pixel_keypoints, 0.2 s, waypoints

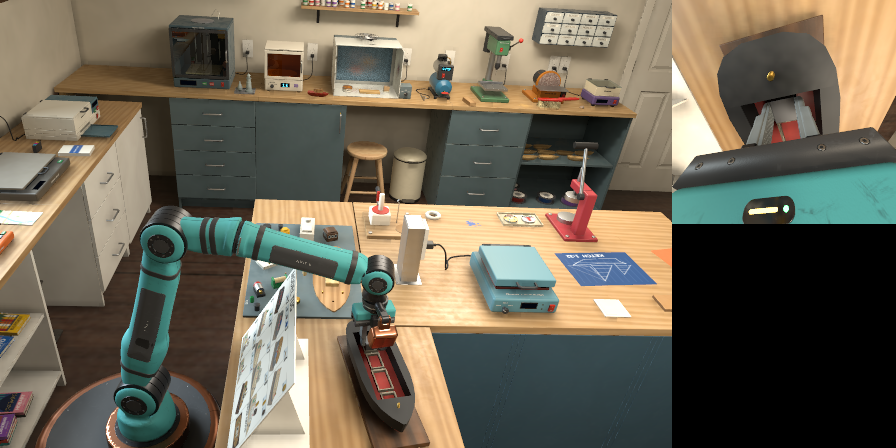R 95 324 1544, -6 86 51, 97 -6 22, 30. Base. Camera 1127, 6 -86 -51

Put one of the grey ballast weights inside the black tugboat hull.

R537622501525673502539670501 B500500500
